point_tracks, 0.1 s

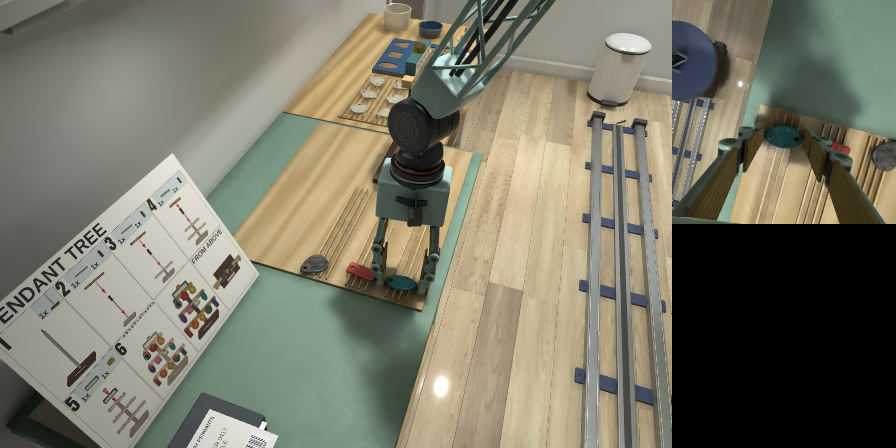R 130 103 1017, -2 79 62, -97 -16 17, 68. Base. Camera 1656, 0 -73 -68
0: (407.7, 227.6, 0.943)
1: (423.6, 279.3, 1.009)
2: (379.2, 271.4, 1.025)
base: (0.000, 0.000, 0.000)

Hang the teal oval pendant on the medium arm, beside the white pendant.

0: (407.7, 227.7, 0.943)
1: (421.2, 278.9, 1.010)
2: (381.4, 271.8, 1.024)
